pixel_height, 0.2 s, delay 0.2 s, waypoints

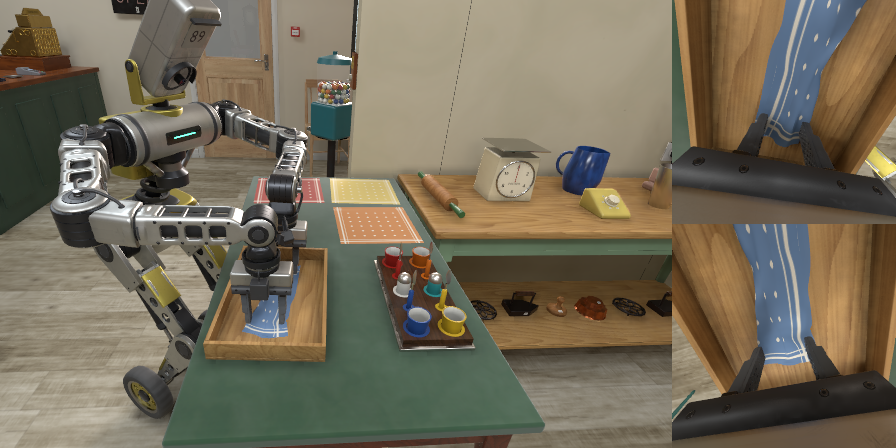R -120 514 568, 0 100 1, 100 0 1, 56. L -106 515 743, -1 100 0, -100 -1 -1, 45. Base. Camera 543, 2 46 89, 100 -4 0

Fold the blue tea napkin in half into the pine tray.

R264317024500500499500 L282267027499500499500 B500500500
